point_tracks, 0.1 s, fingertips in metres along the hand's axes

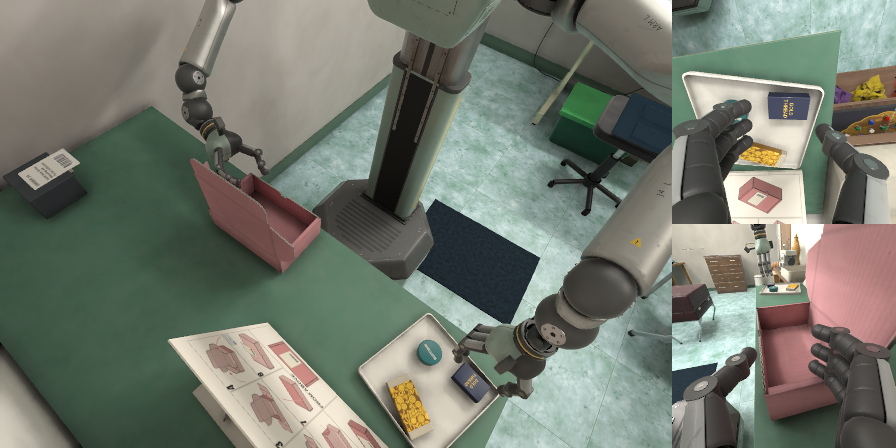R -214 -116 901, 63 75 -20, -74 50 -44, 61, tips 0 -40 145, 23 38 146, 0 38 146, -23 36 146. L 283 276 692, -17 60 78, 63 68 -39, 71, tips 0 45 145, 23 -44 147, 0 -44 146, -23 -44 146. Base. Camera 1577, 7 -54 -84
0: (221.0, 141.6, 0.925)
1: (261.9, 168.7, 0.919)
2: (234.2, 183.3, 0.883)
3 thumb: (0.000, -0.040, 0.145)
4 index: (0.023, 0.038, 0.146)
5 middle: (0.000, 0.038, 0.146)
6 ring: (-0.023, 0.036, 0.146)
10: (519.5, 347.0, 0.598)
11: (503.4, 388.9, 0.674)
12: (465.6, 348.9, 0.710)
13 thumb: (0.000, 0.045, 0.145)
14 index: (0.023, -0.044, 0.147)
15 middle: (0.000, -0.044, 0.146)
16 ring: (-0.023, -0.044, 0.146)
base: (0.000, 0.000, 0.000)

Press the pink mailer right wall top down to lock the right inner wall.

0: (221.6, 144.3, 0.936)
1: (262.5, 170.4, 0.928)
2: (235.5, 186.1, 0.897)
6 ring: (-0.023, 0.041, 0.147)
10: (518.6, 348.3, 0.599)
11: (502.9, 390.1, 0.675)
12: (464.7, 349.9, 0.710)
13 thumb: (0.000, 0.046, 0.145)
